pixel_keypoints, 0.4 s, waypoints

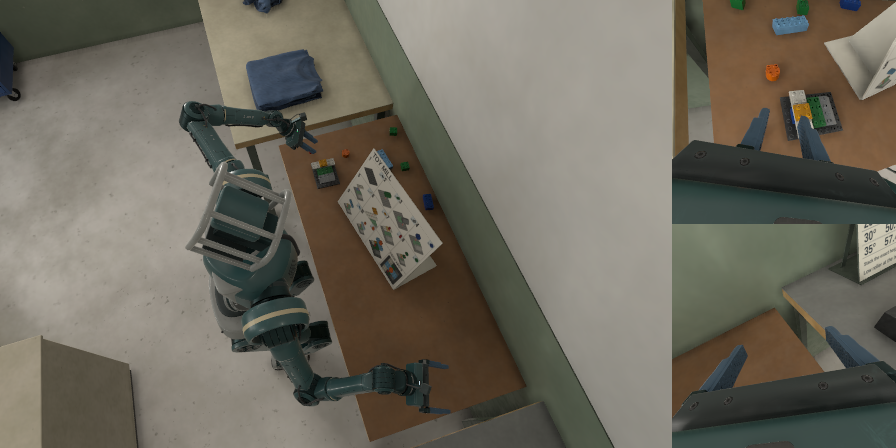R 313 476 1224, 88 26 39, -7 89 -44, 110. L -91 -317 1717, 70 38 61, -10 89 -44, 41. Base. Camera 1503, -2 -43 -90

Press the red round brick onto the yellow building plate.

R573736500 L447338524464377519470363514 B500500500
